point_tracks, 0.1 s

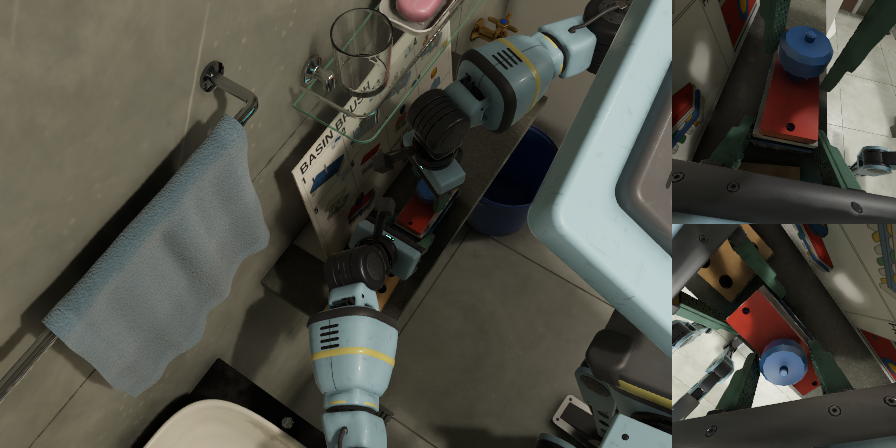R 159 -56 1173, 6 44 90, -47 -78 41, 54. L 129 10 1199, 49 -29 82, 81 50 -30, 63. Base. Camera 1101, -6 -44 -90
0: (433.1, 152.7, 1.065)
1: (440.0, 206.6, 1.157)
2: (417.3, 173.6, 1.188)
10: (379.5, 251.3, 1.100)
11: (429.7, 241.1, 1.187)
12: (389.2, 217.2, 1.212)
base: (0.000, 0.000, 0.000)

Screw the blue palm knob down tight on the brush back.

0: (433.1, 152.6, 1.065)
1: (447.3, 200.3, 1.161)
2: (410.2, 179.5, 1.183)
10: (379.7, 251.5, 1.100)
11: (427.4, 239.8, 1.188)
12: (391.7, 218.8, 1.210)
